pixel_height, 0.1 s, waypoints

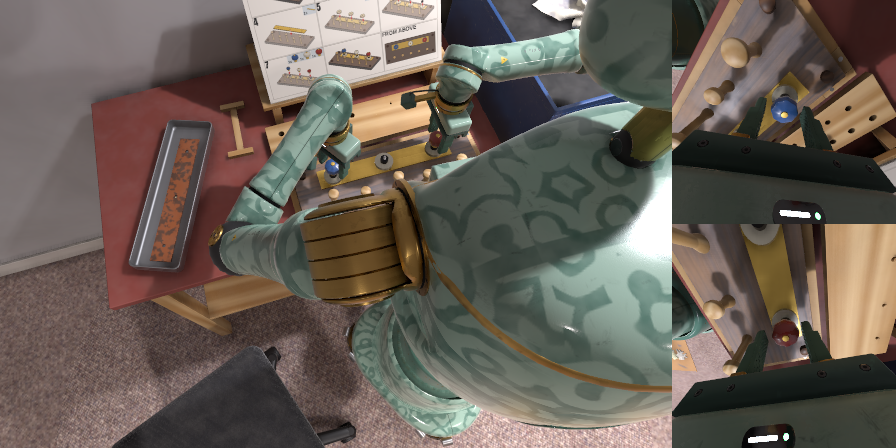R 204 792 532, 0 100 0, -27 0 96, 48. L -27 791 466, 0 100 -1, -74 0 67, 48. Base. Camera 865, -2 92 38, 100 3 0

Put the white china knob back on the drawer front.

R443125115500498500500 L332157098500498500500 B500500500
